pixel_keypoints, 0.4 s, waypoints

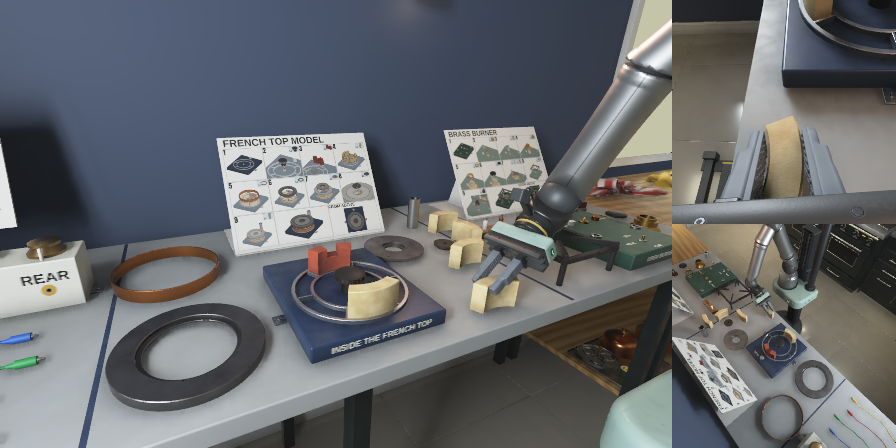R 276 107 654, -69 70 -18, -51 -30 80, 27. Base. Camera 1236, 1 -94 -34

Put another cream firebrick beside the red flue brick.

R670491484628560517617548503
